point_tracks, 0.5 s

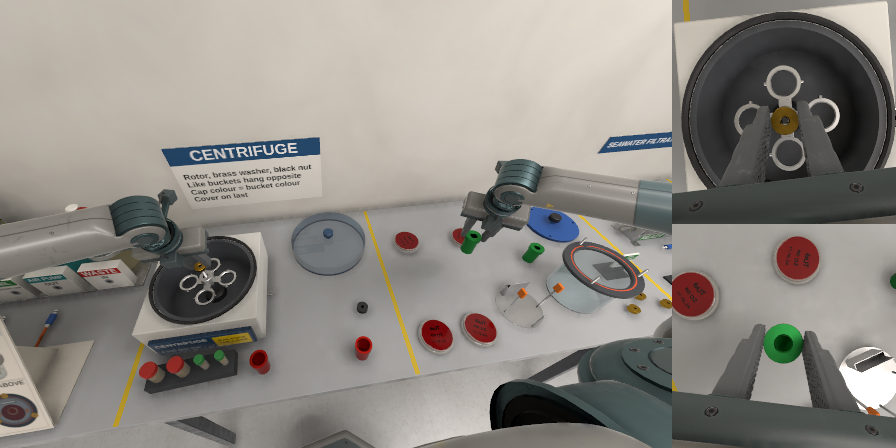R 383 27 754, 14 41 90, 92 28 -27, 41. L -348 99 693, -7 40 91, 98 -15 14, 29. Base. Head -18 46. Camera 747, 0 -69 -72
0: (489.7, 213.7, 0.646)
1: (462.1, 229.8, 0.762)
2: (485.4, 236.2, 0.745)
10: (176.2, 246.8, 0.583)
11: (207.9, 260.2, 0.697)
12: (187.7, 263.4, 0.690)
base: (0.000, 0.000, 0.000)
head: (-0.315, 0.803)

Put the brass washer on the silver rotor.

0: (489.7, 213.7, 0.645)
1: (463.9, 230.2, 0.760)
2: (483.4, 235.6, 0.746)
10: (178.5, 250.4, 0.592)
11: (203.5, 263.9, 0.703)
12: (195.4, 265.3, 0.700)
